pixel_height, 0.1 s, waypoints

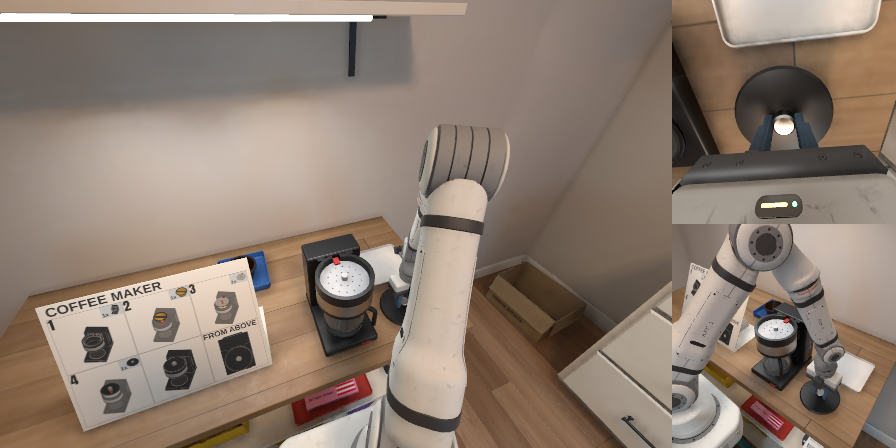R 214 702 498, 0 100 0, 94 0 33, 31. Base. Camera 731, 0 62 79, 100 0 0

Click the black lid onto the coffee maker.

R406288088500499500470 B500500500
